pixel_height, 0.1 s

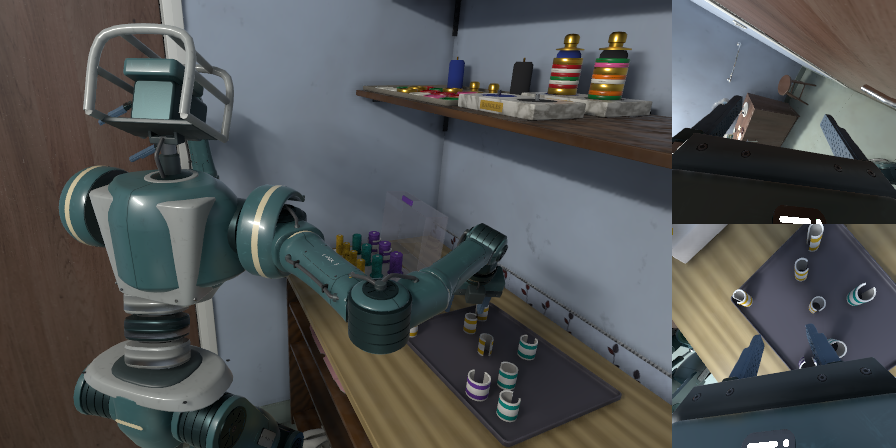R 285 506 819, 4 90 43, 100 1 -9, 59. L -565 215 1144, -87 44 -22, 35 87 36, 110. Base. Camera 667, 0 36 93, 100 -1 0

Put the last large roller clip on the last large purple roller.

R475324144499484500500 L119139451
